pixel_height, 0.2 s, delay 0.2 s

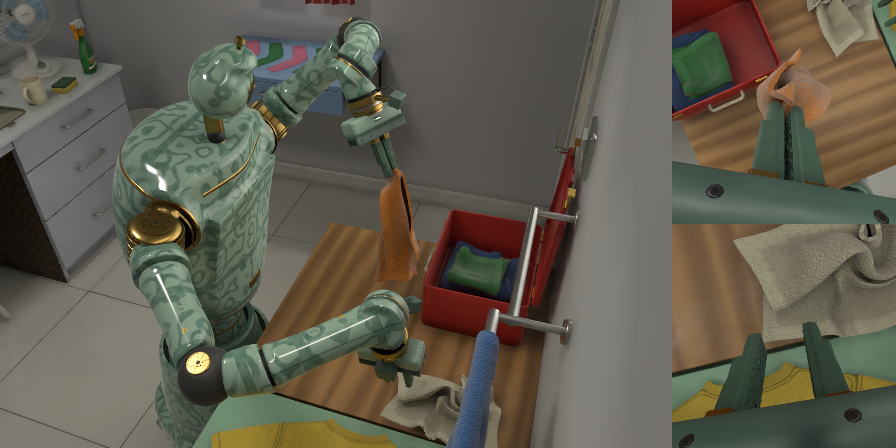R 80 914 711, 16 97 20, 93 -8 -37, 30. L 81 646 1002, 33 89 -31, -83 11 -55, 3. Base. Camera 1026, -2 61 79, 100 4 0

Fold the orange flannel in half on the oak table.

R397376112 L387166381508524494498 B500500500
